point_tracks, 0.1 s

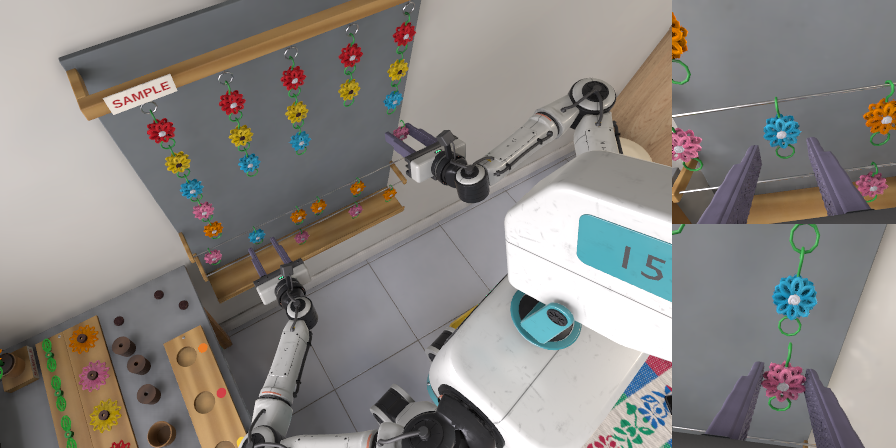R 153 -217 1060, -46 -53 71, 87 -43 23, 45. L -193 64 1170, -45 -53 71, 87 -43 23, 52. Base. Camera 1190, 0 -47 -88
0: (428.7, 153.7, 0.974)
1: (387.1, 138.0, 1.052)
2: (409.7, 127.6, 1.068)
10: (278.9, 274.9, 1.084)
11: (274.8, 241.0, 1.178)
12: (250.1, 253.1, 1.161)
base: (0.000, 0.000, 0.000)

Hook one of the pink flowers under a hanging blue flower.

0: (426.7, 151.6, 0.977)
1: (385.6, 135.9, 1.055)
2: (407.5, 125.9, 1.070)
10: (278.0, 273.2, 1.086)
11: (273.9, 239.5, 1.180)
12: (249.2, 251.6, 1.163)
